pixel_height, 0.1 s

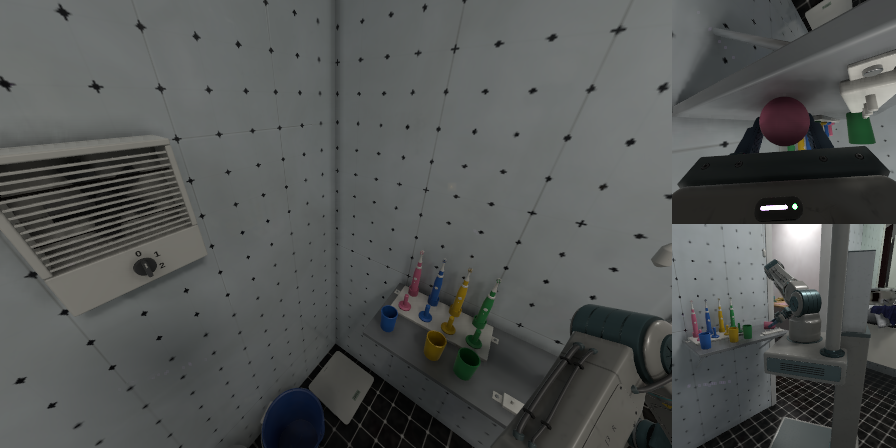R 621 707 307, -31 54 78, -93 0 -36, 55. Base. Camera 735, 0 48 87, 100 0 0

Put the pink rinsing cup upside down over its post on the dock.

R563393039499499500495 B500500500
